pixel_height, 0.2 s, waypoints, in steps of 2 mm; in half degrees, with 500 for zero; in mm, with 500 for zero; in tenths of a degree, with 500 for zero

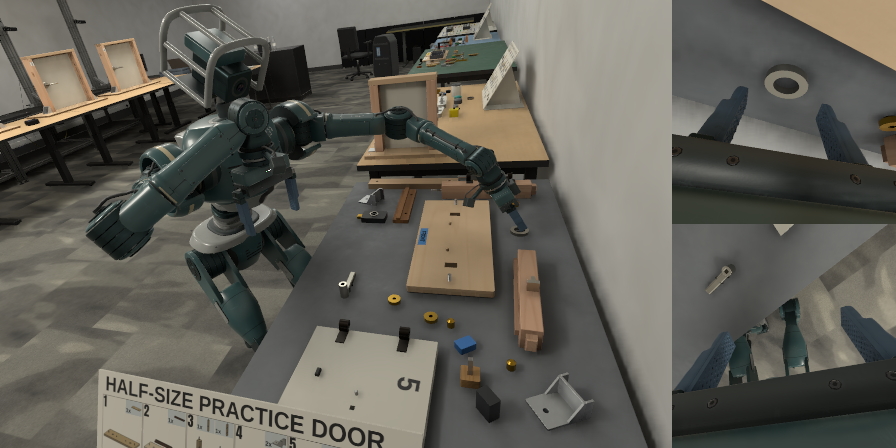R -184 363 735, 0 100 0, -67 0 -74, 110. L 426 593 988, 49 87 -5, 9 1 100, 72. Base. Camera 1378, -7 48 88, 99 14 0

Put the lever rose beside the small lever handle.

R272216507 L517224382500501500500 B500500500
